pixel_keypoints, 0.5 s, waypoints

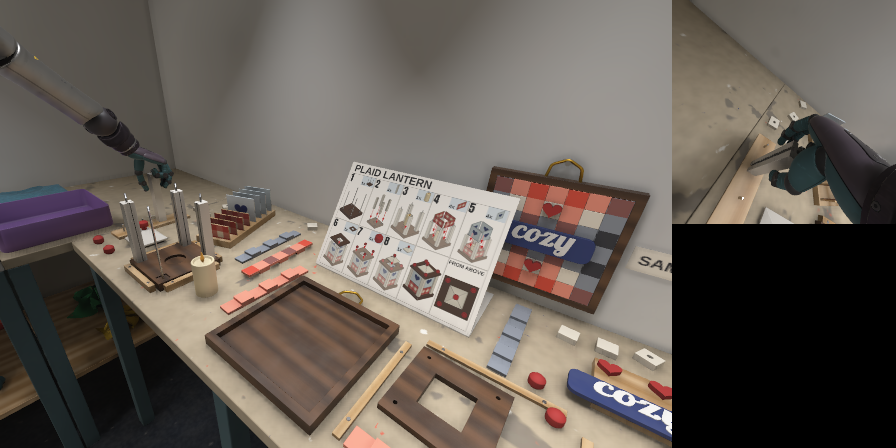R -587 -126 1024, -5 91 41, 59 -31 75, 40, tips 15 20 125, 24 74 125, 6 74 125, -10 40 66, -22 39 60. Base. Camera 466, 4 -91 -41

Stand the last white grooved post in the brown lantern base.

R313390505312448509328443501t500500500i500500500m500500500r500500500l500500500 B500500500
